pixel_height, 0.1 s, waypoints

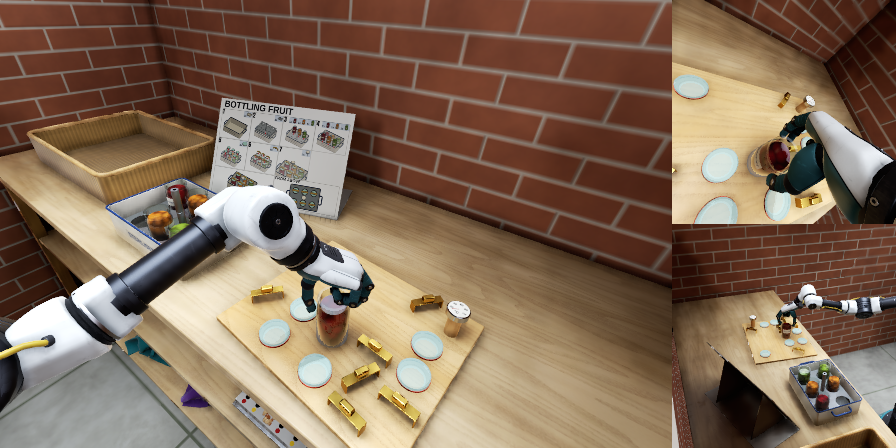R 13 420 385, 0 100 0, 96 0 29, 60, tips 15 9 124, 23 85 125, 6 85 125, -10 40 66, -21 39 60. Base. Camera 525, 2 56 83, 100 -4 0

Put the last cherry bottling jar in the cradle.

R332302099500501500501t500499500i500500500m500500500r500500500l500500500 B500501500
